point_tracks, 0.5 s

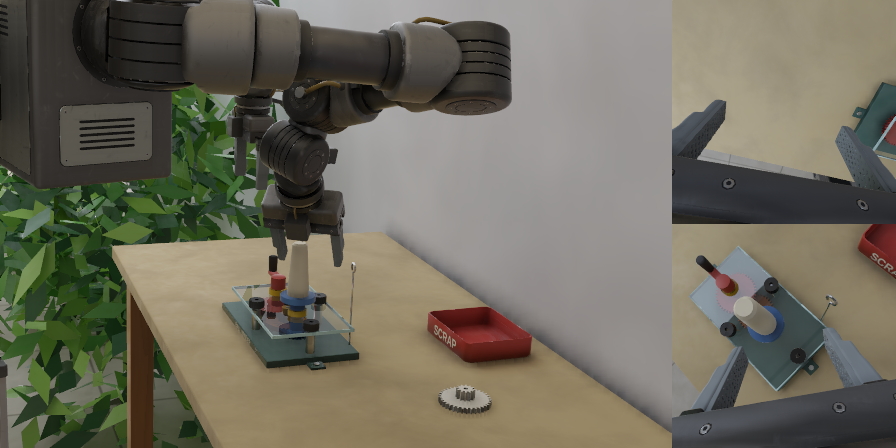R -39 45 1579, 8 68 73, 97 11 -21, 76. L -161 -90 1971, -5 96 26, 40 26 -88, 110. Base. Camera 627, 5 -96 -26
0: (300.5, 197.0, 1.492)
1: (278.5, 249.3, 1.590)
2: (340.0, 256.4, 1.569)
10: (251.8, 111.7, 1.940)
11: (261.5, 182.8, 1.914)
12: (238.5, 167.7, 2.028)
base: (0.000, 0.000, 0.000)

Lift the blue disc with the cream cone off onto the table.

0: (300.2, 223.6, 1.519)
1: (267.4, 272.1, 1.610)
2: (329.8, 275.1, 1.612)
10: (251.2, 111.8, 1.940)
11: (261.0, 182.8, 1.914)
12: (237.8, 167.8, 2.028)
